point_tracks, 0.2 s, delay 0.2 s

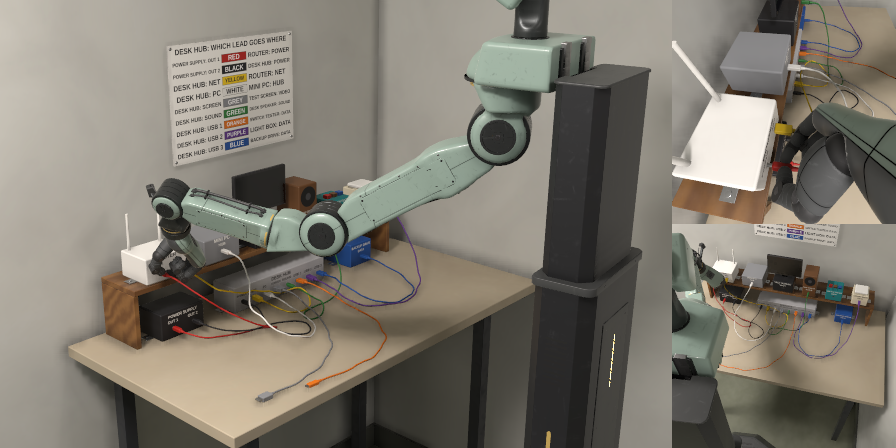R -402 123 2183, -58 71 40, 72 21 67, 0, tips 21 43 129, 25 67 132, 8 54 76, -14 52 67. Base. Camera 1760, 0 -95 -32
0: (189.2, 239.3, 2.135)
1: (159.1, 275.0, 2.177)
2: (166.3, 276.4, 2.190)
3: (0.021, 0.043, 0.129)
4: (0.025, 0.067, 0.132)
5: (0.008, 0.054, 0.076)
6: (-0.014, 0.052, 0.067)
base: (0.000, 0.000, 0.000)

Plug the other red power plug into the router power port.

0: (186.0, 239.3, 2.141)
1: (155.7, 274.5, 2.182)
2: (163.0, 276.0, 2.196)
3: (0.026, 0.067, 0.114)
4: (0.030, 0.043, 0.115)
6: (-0.014, 0.052, 0.066)
